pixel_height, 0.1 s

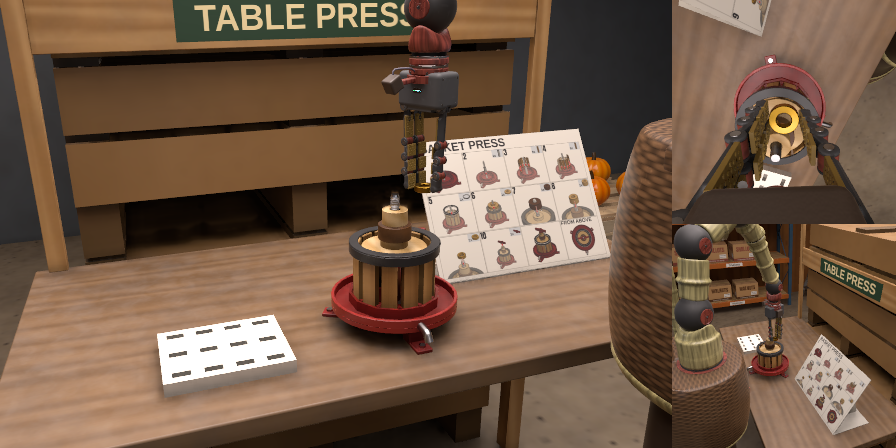R 150 270 1030, 0 100 1, 64 0 -77, 35. Base. Camera 526, -1 32 95, 100 2 0

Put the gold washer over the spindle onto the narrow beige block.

R409169272499498501490
